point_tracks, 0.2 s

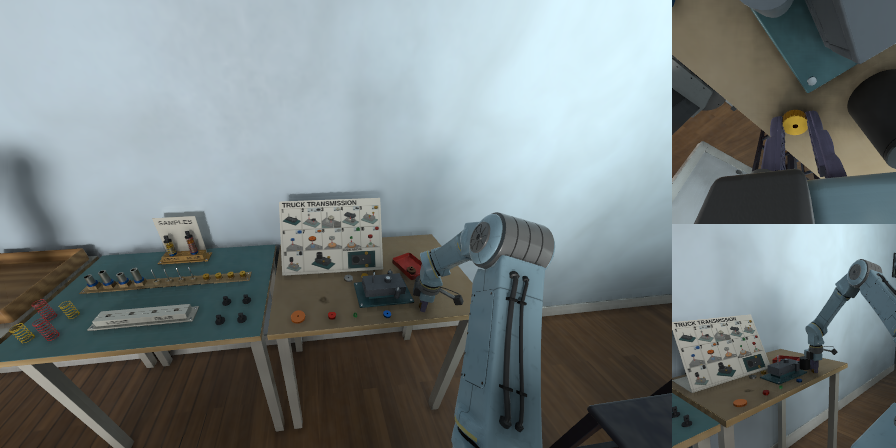R 299 286 832, 0 86 51, 29 -49 82, 23. Camera 1487, 0 -86 -51
0: (429.2, 280.4, 0.771)
1: (422.3, 311.1, 0.815)
2: (422.2, 301.6, 0.850)

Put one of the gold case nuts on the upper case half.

0: (429.6, 274.0, 0.763)
1: (422.7, 302.9, 0.816)
2: (422.3, 298.4, 0.832)
